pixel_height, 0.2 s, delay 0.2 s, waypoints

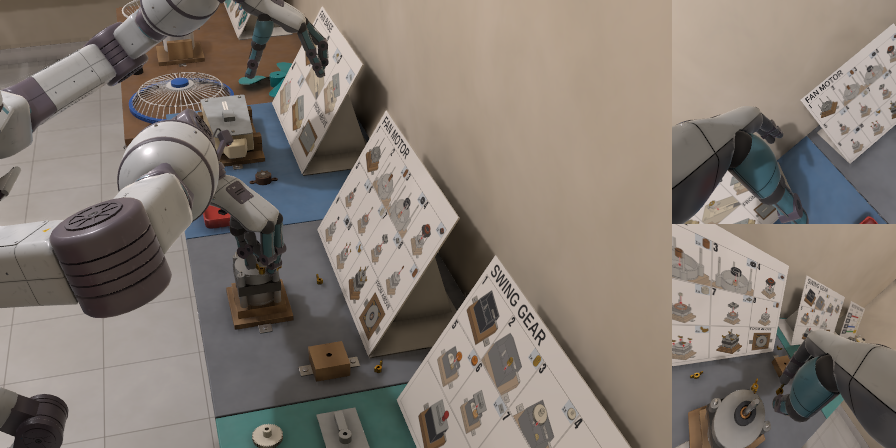R -149 862 1230, 6 100 -2, 82 -6 -57, 10, tips 22 36 153, 24 77 155, 9 55 84. L -118 684 1669, 0 100 0, -100 0 -5, 119, tips 22 14 152, 30 -130 154, 6 -130 154. Camera 1004, -1 54 84, 100 2 0

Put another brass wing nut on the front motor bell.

R234254151500502501490t501506499i500495499 L285068321
